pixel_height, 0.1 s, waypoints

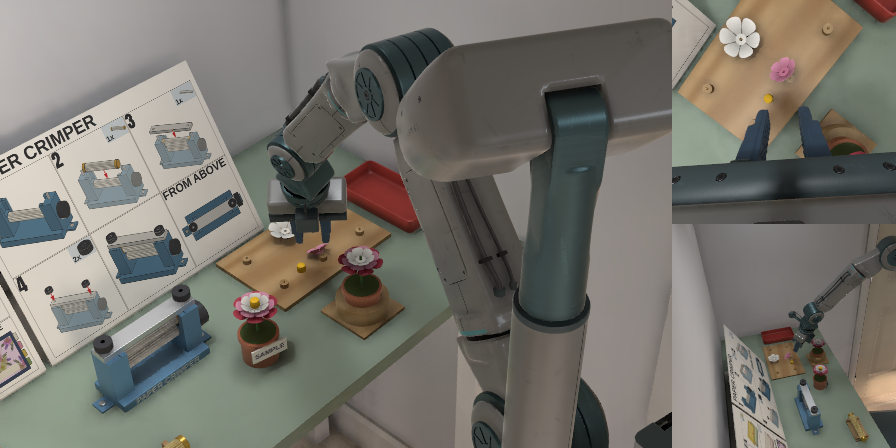R -80 1059 1300, 1 94 34, 100 -1 -2, 28. Camera 1158, -3 62 78, 100 4 0

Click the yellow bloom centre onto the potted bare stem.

R299251047498492501500
